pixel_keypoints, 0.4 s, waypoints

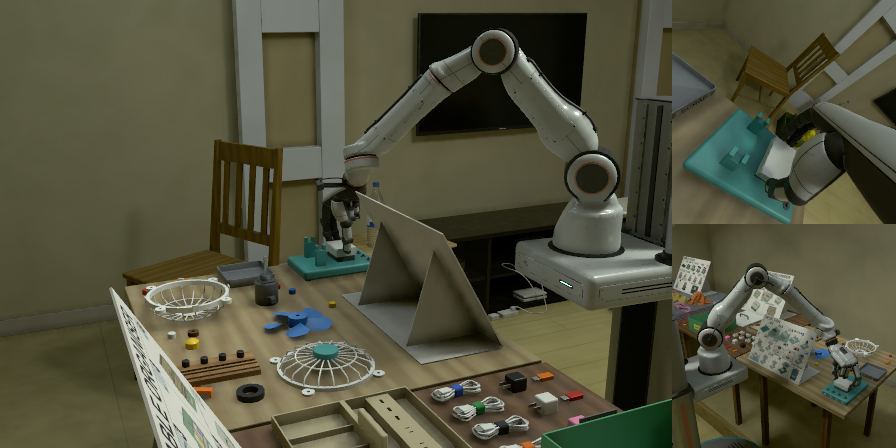R 11 50 1963, 7 95 30, -39 -25 89, 75, tips 21 19 177, 33 115 178, 9 115 178, -15 61 79, -31 60 72. Base. Camera 631, -1 -97 -26

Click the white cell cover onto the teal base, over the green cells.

R501466501509534505497522498t502536493i498480498m499483496r500500500l501500500 B500500500
